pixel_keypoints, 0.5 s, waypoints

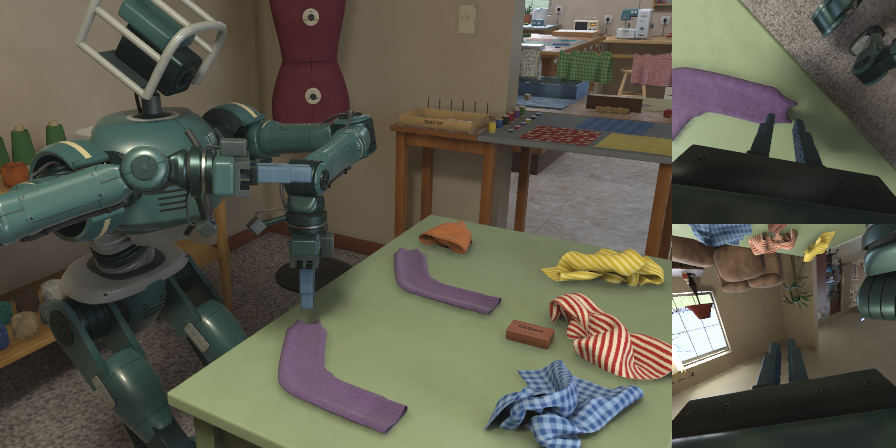R -47 -70 900, 99 1 16, -15 -25 96, 10. L -49 126 1107, 0 96 28, 4 -28 96, 26. Base. Camera 1362, -2 -94 -35

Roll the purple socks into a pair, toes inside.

R378421500 L471544513473632514471651510
